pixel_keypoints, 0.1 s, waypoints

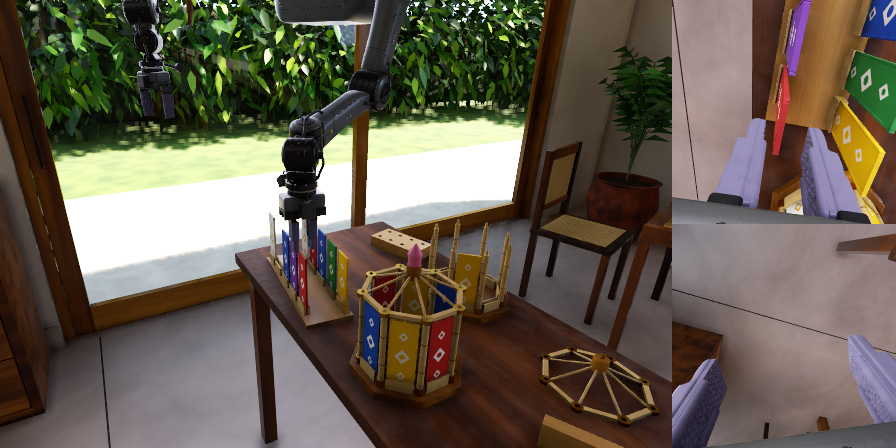R -558 -349 1332, -1 93 38, 84 21 -50, 94. L -75 46 974, 0 93 38, 92 -14 36, 29. Base. Camera 600, 1 -93 -38

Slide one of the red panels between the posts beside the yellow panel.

R317273500 L466485516477554515457559515 B500500500
